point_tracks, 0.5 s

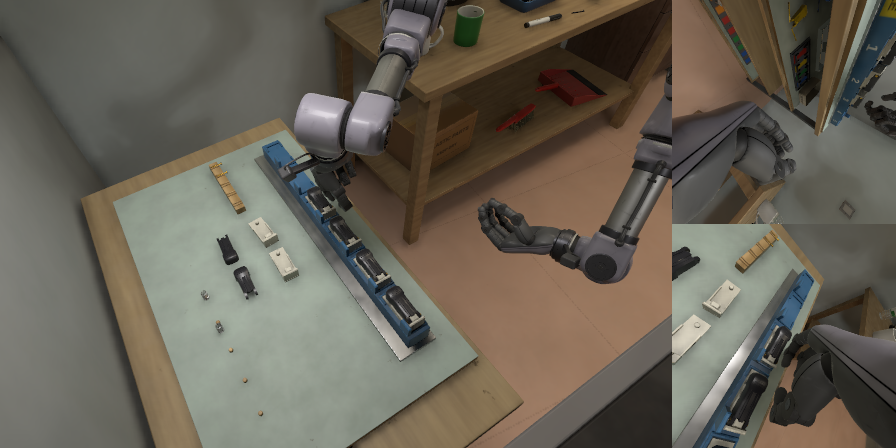R 8 -39 806, 38 75 54, -32 -45 84, 17, tips 15 24 108, 23 68 109, 5 44 74, -11 40 66, -27 38 59. L 308 -32 854, -59 -79 15, 46 -49 -74, 10, tips 15 -34 124, 22 -59 125, 5 -59 125, -12 -60 122, -31 -61 110. Base. Camera 707, -5 -62 -78
0: (313.7, 148.8, 0.740)
1: (342.7, 206.4, 0.790)
2: (336.3, 198.4, 0.821)
3: (0.015, 0.024, 0.108)
4: (0.023, 0.068, 0.109)
5: (0.005, 0.044, 0.074)
6: (-0.011, 0.040, 0.066)
7: (-0.027, 0.038, 0.059)
10: (528.2, 255.1, 0.836)
11: (494.1, 203.3, 0.843)
12: (483.3, 210.9, 0.865)
13: (0.015, -0.034, 0.124)
14: (0.022, -0.059, 0.125)
15: (0.005, -0.059, 0.125)
16: (-0.012, -0.060, 0.122)
17: (-0.031, -0.061, 0.110)
base: (0.000, 0.000, 0.000)

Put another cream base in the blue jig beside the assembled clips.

0: (283.1, 177.2, 0.706)
1: (316.1, 224.6, 0.783)
2: (296.1, 221.8, 0.802)
3: (0.015, 0.019, 0.108)
4: (0.023, 0.073, 0.109)
5: (0.005, 0.043, 0.073)
7: (-0.027, 0.038, 0.060)
10: (528.4, 255.4, 0.835)
11: (494.2, 203.6, 0.842)
12: (483.5, 211.1, 0.864)
13: (0.015, -0.035, 0.124)
